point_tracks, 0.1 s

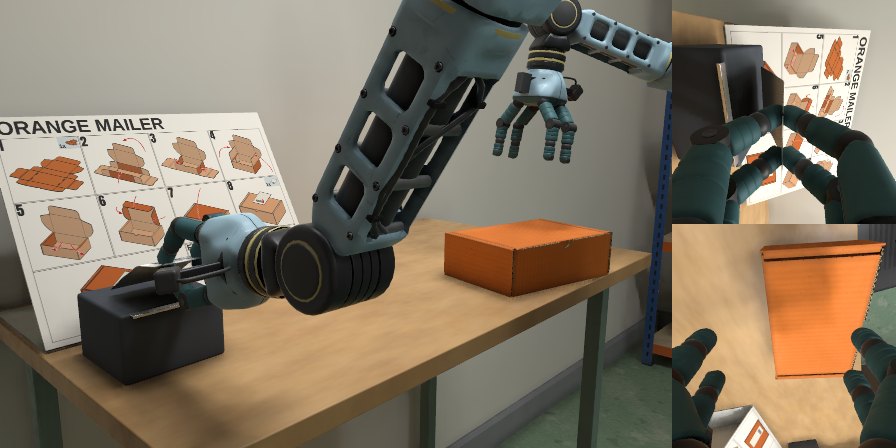R 327 -122 1021, -14 98 11, 47 16 -87, 98, tips 19 -57 131, 19 57 131, -19 57 131, -19 -57 131. L -152 35 610, -69 3 73, -12 -99 -8, 0, tips 18 4 130, 19 -6 131, -19 -6 130, -19 4 130. Base. Camera 1057, -1 -98 -19
0: (542.0, 78.7, 1.008)
1: (504.2, 148.7, 1.072)
2: (557.1, 152.9, 0.970)
3: (0.019, -0.057, 0.131)
4: (0.019, 0.057, 0.131)
5: (-0.019, 0.057, 0.131)
6: (-0.019, -0.057, 0.131)
10: (254.2, 260.2, 0.523)
11: (182.5, 248.2, 0.609)
12: (185.3, 267.8, 0.611)
13: (0.018, 0.004, 0.130)
14: (0.019, -0.006, 0.131)
15: (-0.019, -0.006, 0.130)
16: (-0.019, 0.004, 0.130)
base: (0.000, 0.000, 0.000)

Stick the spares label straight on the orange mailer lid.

0: (541.8, 78.7, 1.008)
1: (504.1, 148.7, 1.072)
2: (556.9, 152.9, 0.970)
4: (0.019, 0.058, 0.131)
10: (280.8, 232.5, 0.534)
11: (208.6, 226.4, 0.622)
12: (211.5, 245.6, 0.624)
13: (0.018, -0.023, 0.111)
14: (0.019, 0.033, 0.097)
15: (-0.019, 0.031, 0.099)
16: (-0.019, -0.035, 0.097)
